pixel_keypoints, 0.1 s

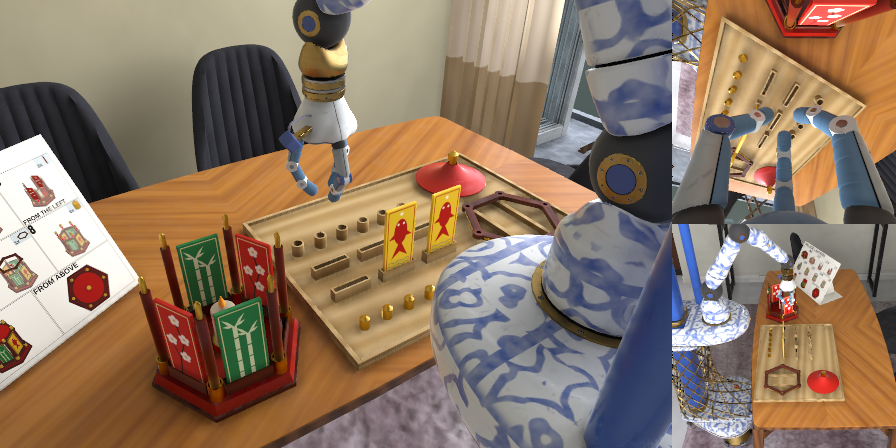R -15 -58 806, 1 82 58, -51 -49 71, 26, tips 0 -22 146, 18 10 146, -18 11 146. Base. Camera 1366, -1 -82 -57

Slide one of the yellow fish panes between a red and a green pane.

R522336526529452523511430525t500499500i499500500m500500500 B500500500
